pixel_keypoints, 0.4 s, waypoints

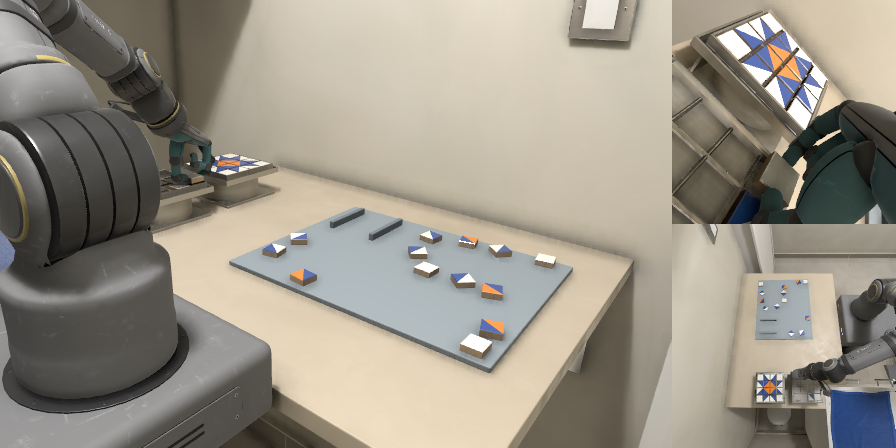R -250 -76 941, -3 93 37, 62 -27 74, 13, tips 14 21 91, 14 55 92, 5 38 53. Base. Camera 346, 3 -93 -36

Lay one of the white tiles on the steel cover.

R354335501350440499367433503t500498500i500501500m500500500 B500500500
